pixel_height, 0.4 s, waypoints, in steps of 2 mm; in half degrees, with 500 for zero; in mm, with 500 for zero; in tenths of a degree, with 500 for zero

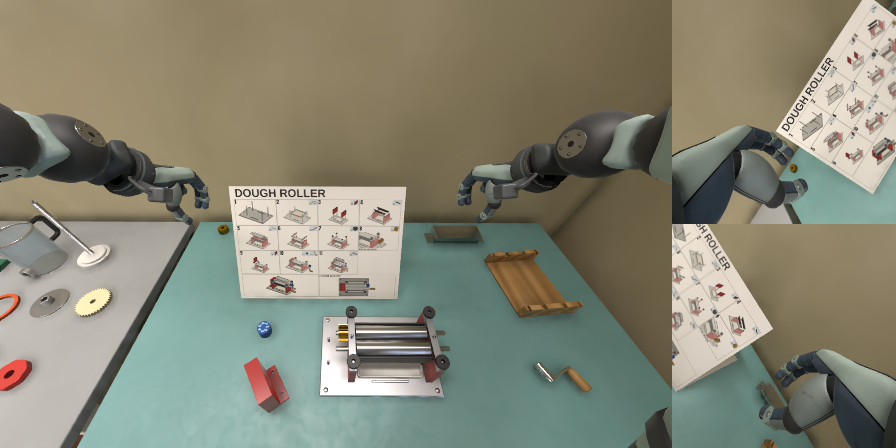R 256 308 342, 0 100 0, -19 0 98, 36, tips 13 15 104, 20 64 105, 5 63 105, -8 34 55. L -262 309 336, 0 100 0, -17 0 -99, 30, tips 13 -18 104, 20 -60 105, 5 -60 105, -8 -34 55. Base. Camera 1480, 0 71 70, 100 0 0

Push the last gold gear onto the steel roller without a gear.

R472208586500500500501t500500500i500501500m500500500r500500500 L193210586500500500499t500500500i500500500m500500500r500501500 B502501487
